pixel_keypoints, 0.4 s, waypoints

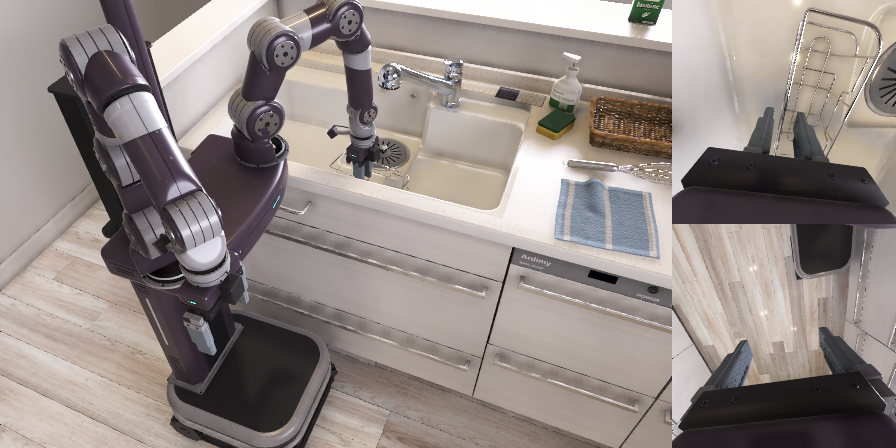R -180 154 890, 4 71 71, 38 -66 64, 94. L 77 -136 1584, 4 71 71, 56 -61 57, 30. Base. Camera 1781, -4 -71 -71

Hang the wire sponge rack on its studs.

R372570500 L525401526530442524521457525 B500500500
